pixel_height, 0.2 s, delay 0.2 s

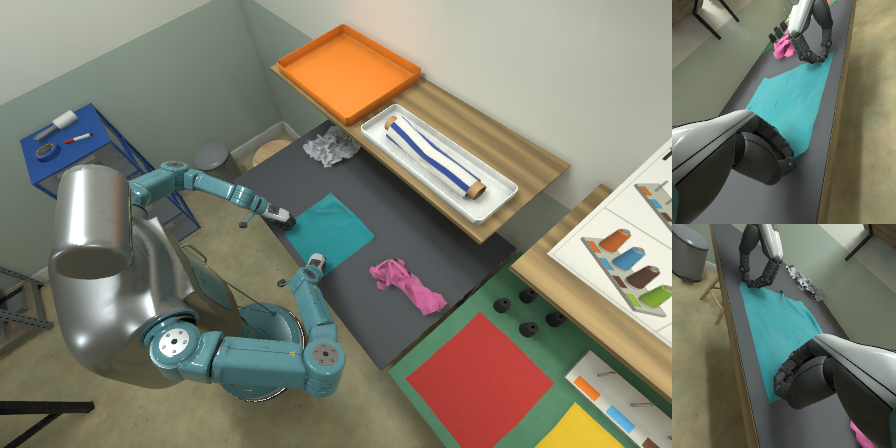R -202 1060 416, 0 100 0, 23 0 97, 0, tips 16 45 120, 21 54 123, 4 56 123. L -343 1060 612, 0 100 -1, -100 0 6, 0, tips 16 -43 121, 21 -56 123, 4 -57 123. Base. Camera 1073, -11 86 50, 99 13 0

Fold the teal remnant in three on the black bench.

R318271011500500500502t499493505i501503503m500499503 L285227011500500500500t502484494i500512496m500505499
